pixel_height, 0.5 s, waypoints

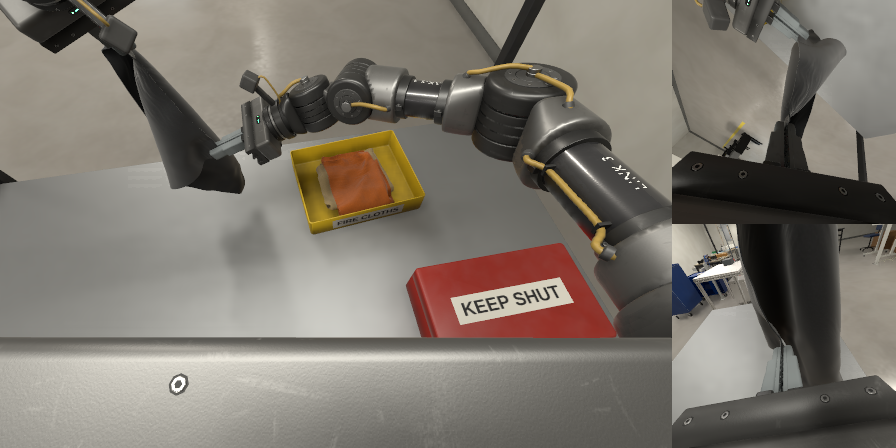R -224 440 403, -91 38 -16, -20 -7 98, 2. L -288 239 411, -13 82 55, -80 24 -55, 3. Base. Head 0 61. Camera 672, 0 87 48, 100 0 0

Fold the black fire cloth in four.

R229139256515501481498 L107049429502470483497 B500500500
